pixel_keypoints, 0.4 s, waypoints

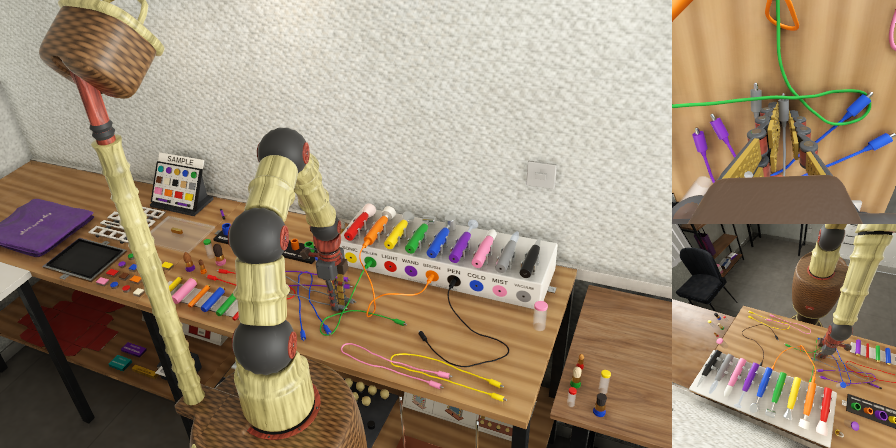R 1 233 1955, 11 82 56, -40 55 -73, 12. Base. Camera 1319, -11 -82 -57

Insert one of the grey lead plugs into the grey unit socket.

R480519452487566452484573455
